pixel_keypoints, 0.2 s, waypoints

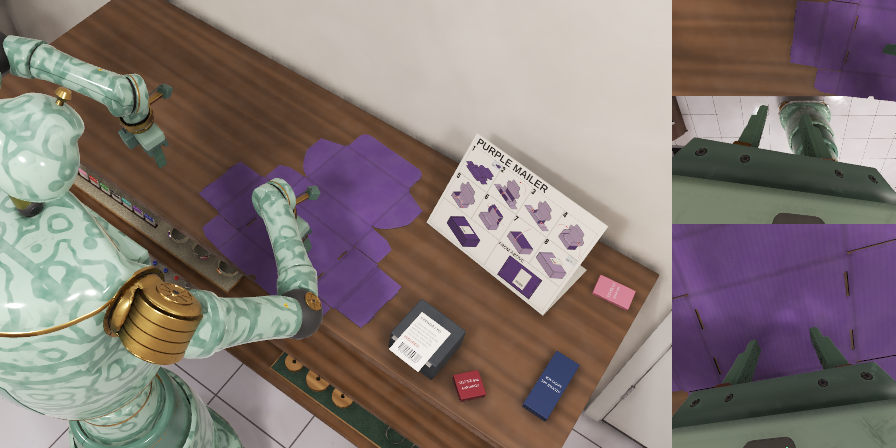R -97 32 1730, 16 40 90, 74 56 -38, 70. L -398 -153 1618, 4 46 89, 65 66 -38, 45. Base. Camera 1493, 2 -56 -83

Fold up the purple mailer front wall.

R448495510445508509473541510 L304387501330441504321411503
